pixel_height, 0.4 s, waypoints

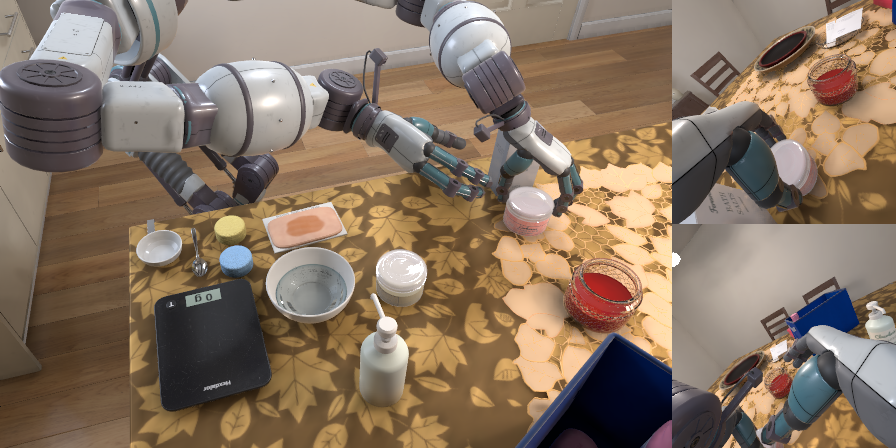R 212 565 706, 91 41 4, 10 -11 -99, 108, tips 21 -7 153, 30 122 155, 6 122 154. L 367 703 761, 1 100 0, -94 0 33, 81, tips 22 -8 153, 30 -110 155, 6 -110 155. Camera 768, -1 71 71, 100 1 0

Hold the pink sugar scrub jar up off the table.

R466161203500500500499t500500500i500499500m500499500 L536181111500517500485t502462494i499524498m500514498
